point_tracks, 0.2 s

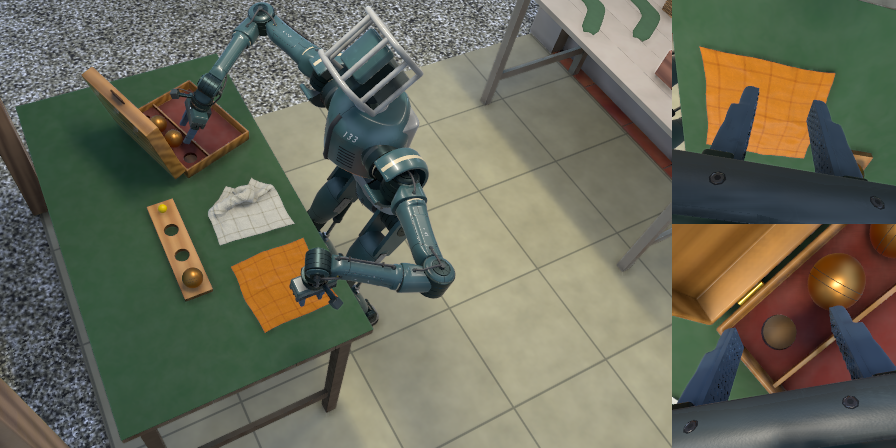R -497 -306 2113, -51 59 63, -28 -81 52, 70. L -68 195 1689, -12 49 86, -89 32 -31, 40. Base. Camera 1748, 8 -56 -83
0: (198.1, 104.8, 2.037)
1: (186.8, 140.4, 2.089)
2: (182.5, 120.5, 2.136)
10: (313.5, 278.3, 1.585)
11: (298.9, 301.1, 1.679)
12: (319.5, 292.9, 1.698)
base: (0.000, 0.000, 0.000)

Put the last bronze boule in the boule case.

0: (209.9, 113.3, 2.028)
1: (199.3, 151.4, 2.071)
2: (191.2, 128.6, 2.125)
10: (313.5, 278.0, 1.585)
11: (298.9, 300.9, 1.679)
12: (319.6, 292.7, 1.698)
